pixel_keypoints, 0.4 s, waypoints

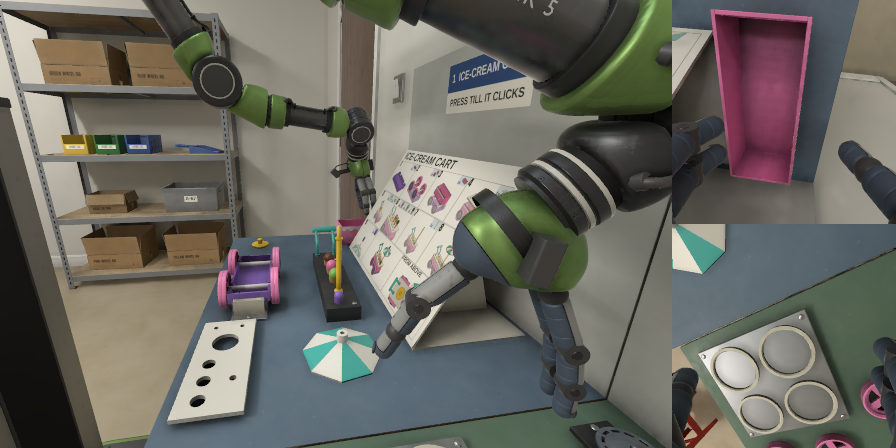R 117 122 270, -18 94 30, 97 22 -11, 126, tips 0 -75 146, 12 74 147, -12 74 147. L 88 -53 925, 18 96 21, -16 -18 97, 85, tips 0 50 146, 12 -52 147, -12 -51 147. Base. Camera 313, 1 -96 -29

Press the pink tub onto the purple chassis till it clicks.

R681517504550675499720743501 L524424483525480489535490478t500503500i500500500m500499500 B500500500
